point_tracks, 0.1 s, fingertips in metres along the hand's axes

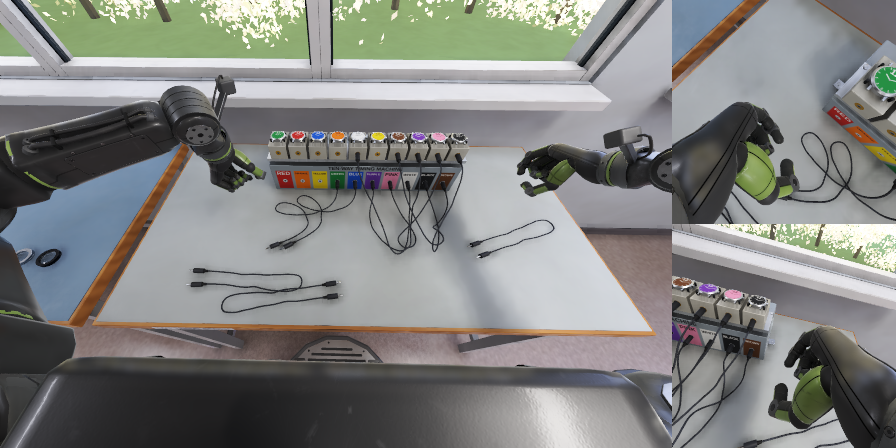R 416 -97 510, -40 38 83, 19 -85 48, 13, tips 17 27 106, 17 66 107, 6 44 74, -10 40 66, -22 39 60. L -195 -108 553, 54 36 76, 81 3 -59, 12, tips 17 -28 107, 17 -66 108, 7 -44 74, -10 -40 66, -21 -39 59. Base. Head 1 56. Camera 560, 0 -56 -83
0: (588.0, 145.0, 0.411)
1: (518.9, 186.0, 0.503)
2: (515.9, 175.0, 0.518)
3 thumb: (0.017, 0.027, 0.106)
4 index: (0.017, 0.066, 0.107)
5 middle: (0.006, 0.044, 0.074)
6 ring: (-0.010, 0.040, 0.066)
7 little: (-0.022, 0.039, 0.060)
10: (209.3, 149.3, 0.462)
11: (260.1, 178.5, 0.544)
12: (252.3, 179.6, 0.563)
13 thumb: (0.017, -0.028, 0.107)
14 index: (0.017, -0.066, 0.108)
15 middle: (0.007, -0.044, 0.074)
16 ring: (-0.010, -0.040, 0.066)
17 little: (-0.021, -0.039, 0.059)
base: (0.000, 0.000, 0.000)
head: (0.021, 0.970)

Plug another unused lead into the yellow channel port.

0: (587.9, 144.9, 0.410)
1: (518.8, 185.9, 0.502)
2: (515.8, 174.9, 0.518)
5 middle: (0.007, 0.043, 0.074)
7 little: (-0.021, 0.039, 0.059)
10: (209.3, 149.3, 0.462)
11: (260.0, 178.6, 0.544)
12: (252.2, 179.6, 0.563)
15 middle: (0.007, -0.044, 0.075)
base: (0.005, 0.036, 0.002)
